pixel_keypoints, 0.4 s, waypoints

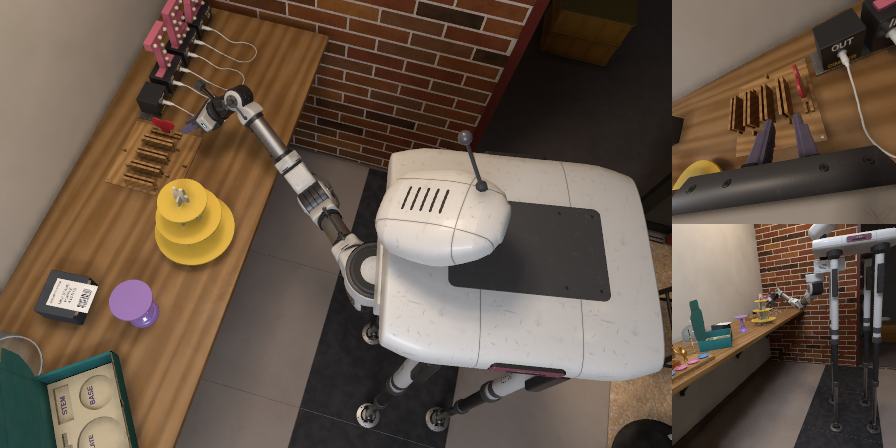R -451 -297 1643, -79 25 55, 22 -73 65, 26. Base. Camera 2317, 5 -43 -90

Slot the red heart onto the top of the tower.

R365337520339357529345339522 B500500500
